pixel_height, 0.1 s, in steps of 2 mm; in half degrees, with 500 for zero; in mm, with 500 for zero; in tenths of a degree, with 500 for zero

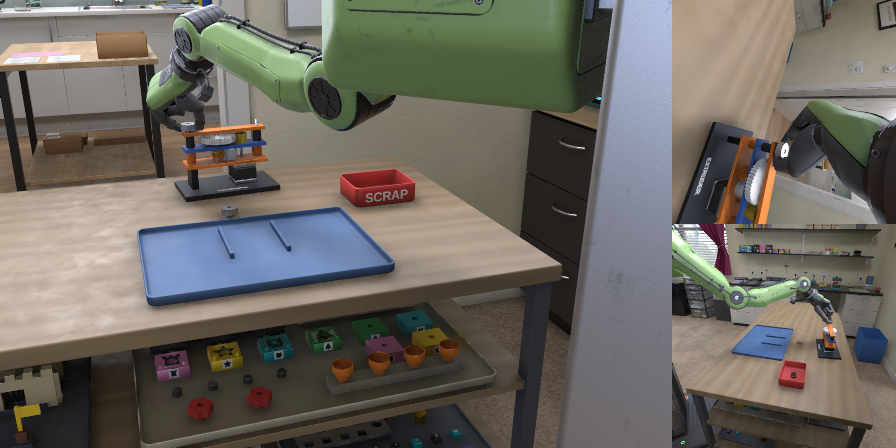R -253 261 1166, 21 73 65, -98 12 17, 10, tips 16 30 124, 15 67 125, 7 43 72, -10 40 64. Base. Camera 1245, 0 36 93, 100 1 0

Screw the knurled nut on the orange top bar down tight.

R188124492481519505490t500510497i502486496m500500497r500500497 B500500500
